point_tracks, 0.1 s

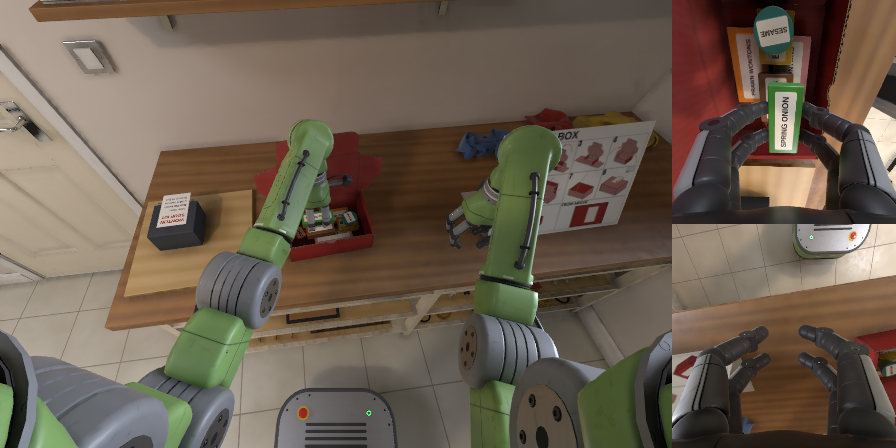R 301 31 661, 0 57 82, -100 0 0, 32, tips 18 -24 146, 18 24 147, -18 24 147, -18 -24 147. L -52 -17 772, 0 58 81, 20 80 -57, 30, tips 18 24 146, 18 -23 146, -18 -23 146, -18 23 146. Base. Head 0 55. Camera 731, 0 -57 -82
0: (489.7, 203.6, 0.562)
1: (478.3, 236.4, 0.660)
2: (455.3, 236.5, 0.661)
3: (0.018, -0.024, 0.146)
4: (0.018, 0.024, 0.147)
5: (-0.018, 0.024, 0.147)
6: (-0.018, -0.024, 0.147)
10: (313.0, 185.7, 0.674)
11: (317.2, 224.1, 0.758)
12: (314.2, 209.3, 0.786)
13: (0.018, 0.024, 0.146)
14: (0.018, -0.023, 0.146)
15: (-0.018, -0.023, 0.146)
16: (-0.018, 0.023, 0.146)
base: (0.000, 0.000, 0.000)
head: (0.000, 0.961)

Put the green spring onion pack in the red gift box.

0: (489.8, 203.7, 0.562)
1: (478.2, 236.5, 0.660)
2: (455.5, 236.6, 0.660)
3: (0.018, -0.023, 0.147)
5: (-0.018, 0.024, 0.146)
10: (318.3, 184.2, 0.678)
11: (321.9, 220.0, 0.766)
12: (319.6, 209.7, 0.786)
13: (0.018, 0.012, 0.142)
14: (0.018, -0.006, 0.140)
15: (-0.018, -0.006, 0.140)
16: (-0.018, 0.005, 0.139)
